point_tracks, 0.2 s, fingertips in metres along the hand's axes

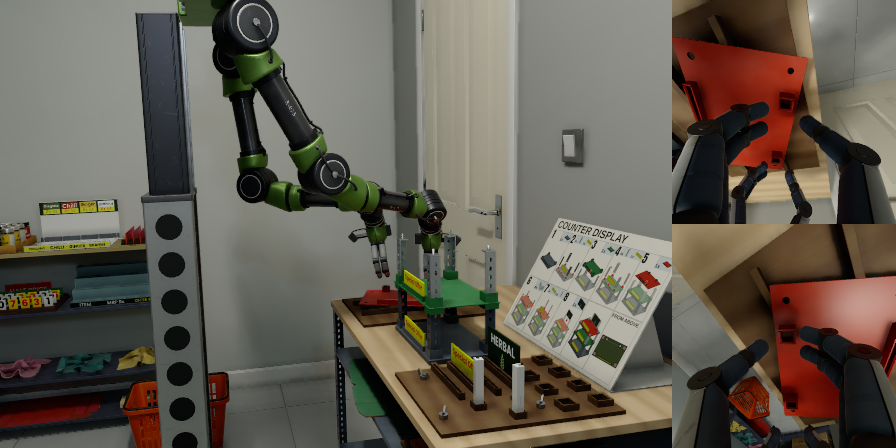R 280 156 1697, 4 97 22, -18 23 -96, 32, tips 0 -25 145, 12 24 146, -12 24 147. L 142 138 1721, 18 98 9, 17 -12 98, 32, tips 0 25 145, 12 -24 146, -12 -24 146. Base. Camera 474, -3 -99 -14
0: (430.0, 236.6, 1.670)
1: (430.6, 273.5, 1.722)
2: (430.1, 279.0, 1.672)
3 thumb: (0.000, -0.025, 0.145)
4 index: (0.012, 0.024, 0.146)
5 middle: (-0.012, 0.024, 0.147)
10: (375.7, 230.1, 1.710)
11: (383.5, 267.9, 1.746)
12: (382.0, 271.3, 1.695)
13 thumb: (0.000, 0.025, 0.145)
14 index: (0.012, -0.024, 0.146)
15 middle: (-0.012, -0.024, 0.146)
base: (0.000, 0.000, 0.000)

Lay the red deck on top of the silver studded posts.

0: (429.7, 236.7, 1.671)
1: (430.3, 273.6, 1.722)
2: (429.8, 279.2, 1.672)
5 middle: (-0.012, 0.024, 0.146)
10: (377.6, 235.9, 1.709)
11: (385.5, 273.2, 1.748)
12: (383.9, 277.3, 1.697)
13 thumb: (0.000, 0.025, 0.146)
